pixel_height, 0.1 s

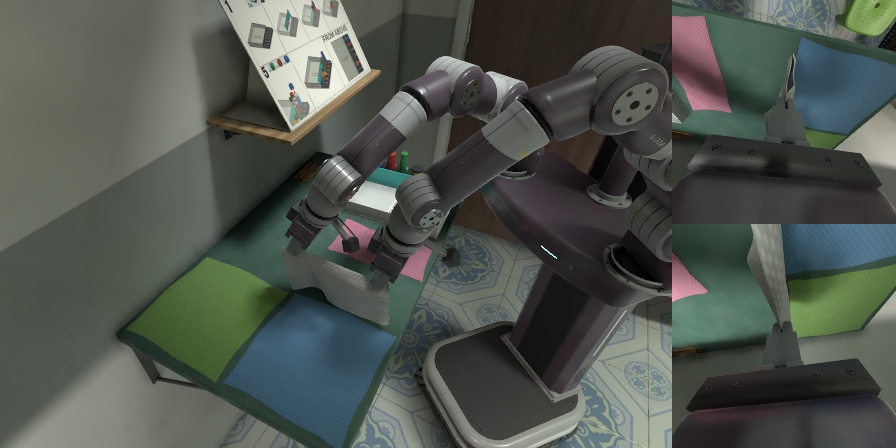R -92 562 606, -40 89 22, -46 1 -89, 2. L 77 564 513, -21 96 17, -48 5 -88, 2. Base. Camera 704, -1 64 77, 100 1 0

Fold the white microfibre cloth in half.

R294246141500500500498 L379280140500500500498 B500500500
